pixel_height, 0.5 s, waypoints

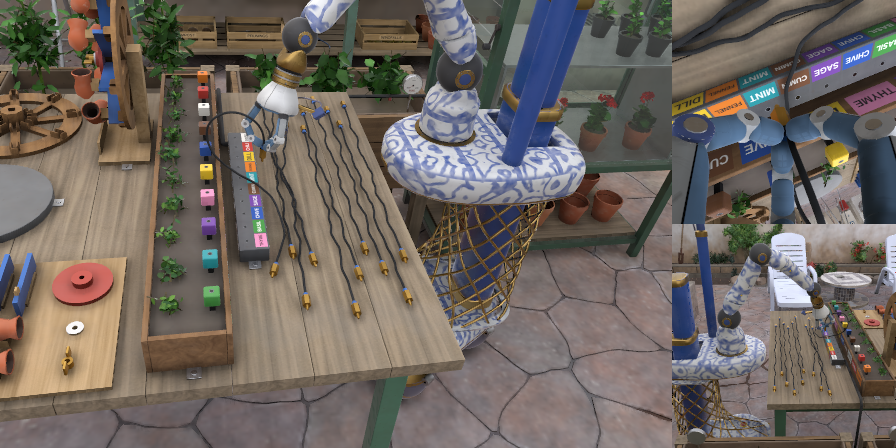R -99 689 1093, -26 92 -30, -51 -39 -77, 5, tips 0 -9 130, 10 5 132, -10 4 131. Base. Camera 805, 6 63 77, 100 -9 0

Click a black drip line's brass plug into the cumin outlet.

R248168088490513500495t500503498i493497495m508497495 B500500500
